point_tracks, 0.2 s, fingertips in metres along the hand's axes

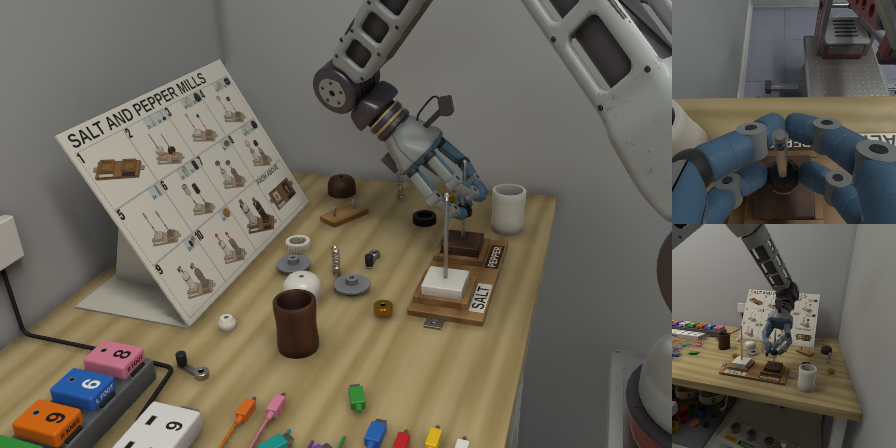R 197 -37 1016, 72 69 5, -35 42 -84, 0, tips 19 -5 146, 18 8 146, -18 17 146, -18 -20 147. Base. Camera 1376, -6 -90 -44
0: (410.2, 141.3, 1.011)
1: (469.7, 195.1, 1.025)
2: (467.2, 200.4, 1.008)
3 thumb: (0.019, -0.005, 0.146)
4 index: (0.018, 0.008, 0.146)
5 middle: (-0.018, 0.017, 0.146)
6 ring: (-0.018, -0.020, 0.147)
base: (0.000, 0.000, 0.000)

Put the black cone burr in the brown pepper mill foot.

0: (410.5, 162.7, 1.025)
1: (469.0, 215.7, 1.040)
2: (466.6, 221.2, 1.023)
3 thumb: (0.019, -0.003, 0.144)
4 index: (0.018, 0.004, 0.144)
5 middle: (-0.018, 0.012, 0.145)
6 ring: (-0.018, -0.013, 0.145)
